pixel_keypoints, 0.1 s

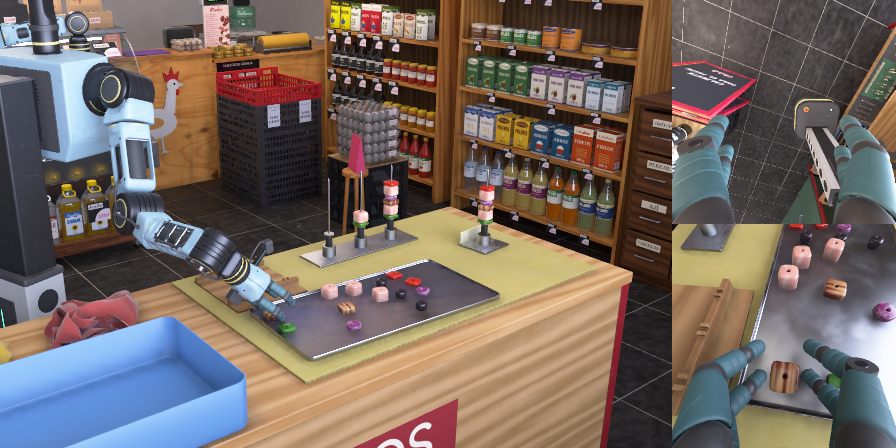R -124 167 1623, 50 53 69, 68 25 -69, 38, tips 19 -27 131, 19 28 131, -19 28 131, -19 -28 131. L -756 -379 2353, 0 94 34, 84 19 -52, 112, tips 19 66 131, 19 -66 131, -19 -66 131, -19 66 131. Base. Camera 751, 0 -94 -34

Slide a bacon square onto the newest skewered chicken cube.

R407578500432614499448625502t500504500i500496500m500497500r500504500 L246251500 B500500500
